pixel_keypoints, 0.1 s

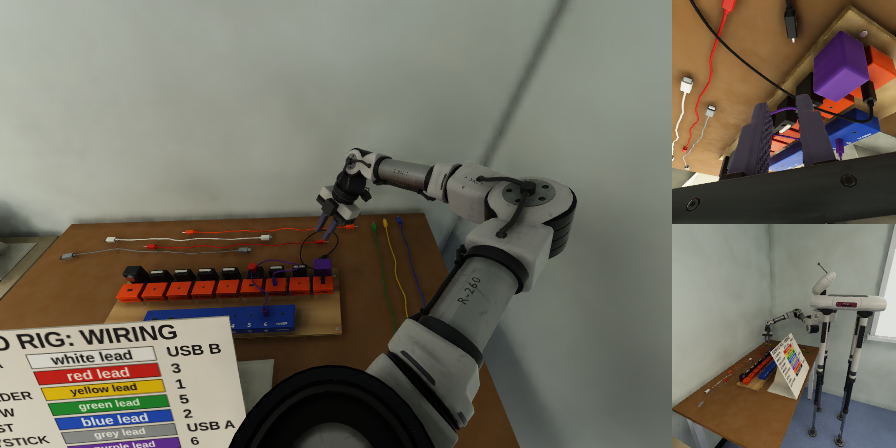R -36 21 731, -44 74 52, 67 65 -36, 22. Base. Camera 1476, 0 -69 -72

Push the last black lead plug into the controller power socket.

R498474548483517552491530547
